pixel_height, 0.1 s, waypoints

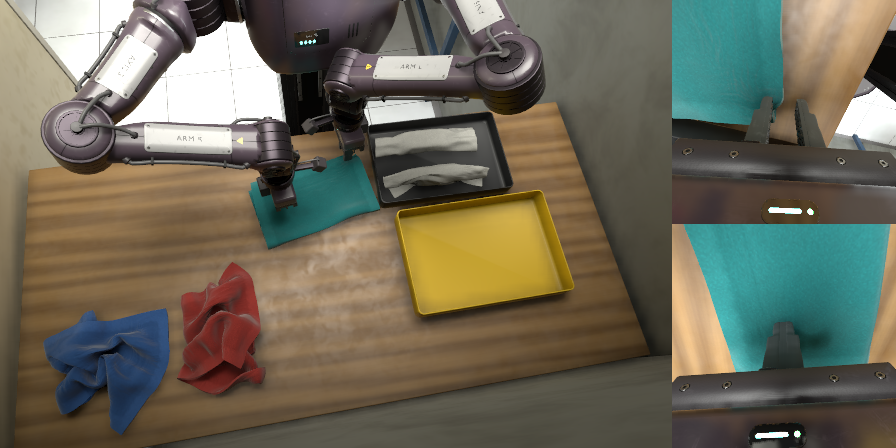R -89 983 402, 1 100 0, 30 0 -95, 0. L 56 980 529, 2 100 -6, -30 6 95, 24. Base. Camera 1012, 3 94 33, 100 -3 0

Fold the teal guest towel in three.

R282198028500500500501 L344147031505500501500 B499500500
